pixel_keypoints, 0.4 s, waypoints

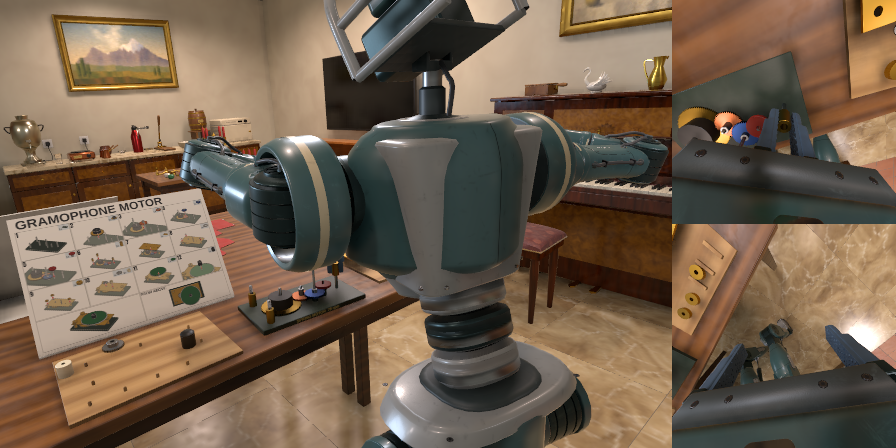R 376 -26 1059, 7 96 27, 100 -5 -7, 110. L -2 107 1064, 6 95 29, 100 -7 2, 17. Base. Camera 1272, -6 -96 -28

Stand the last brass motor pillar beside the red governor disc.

R652411502624485502677481502 L496512509504580508493581508 B500500500
